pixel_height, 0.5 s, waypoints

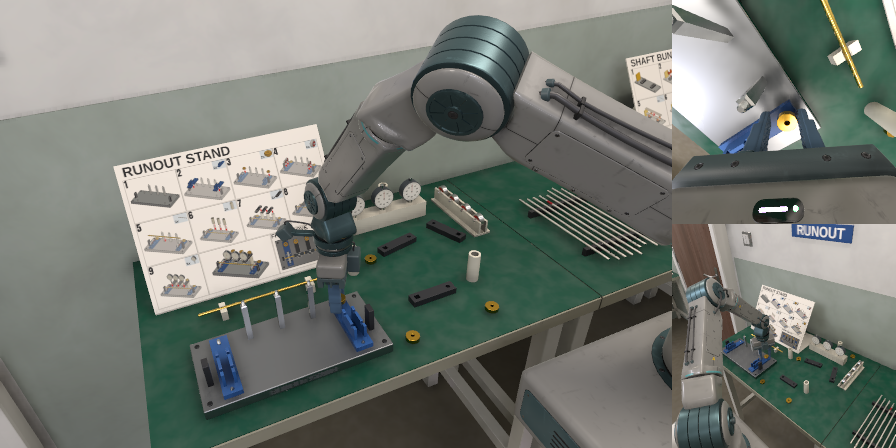R -34 622 695, -1 100 0, 13 0 99, 34. Base. Camera 668, -3 55 84, 100 6 0

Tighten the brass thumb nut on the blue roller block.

R336298045501363500500 B500500500
